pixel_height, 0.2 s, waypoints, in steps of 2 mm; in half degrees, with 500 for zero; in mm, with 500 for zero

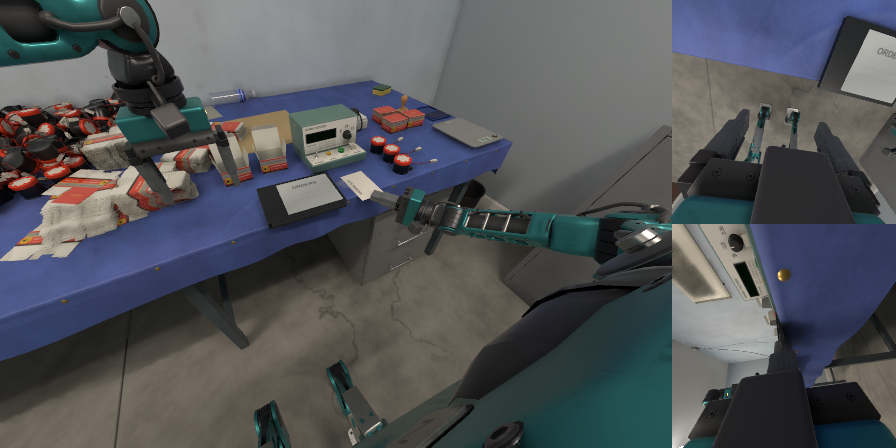R 114 407 498, -88 0 48, 0 100 0, 0. L -224 226 306, 0 100 0, 89 0 46, 94. Camera 1168, 0 72 69, 100 0 0

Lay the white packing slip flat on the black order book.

R375194384500500500501 L201184471
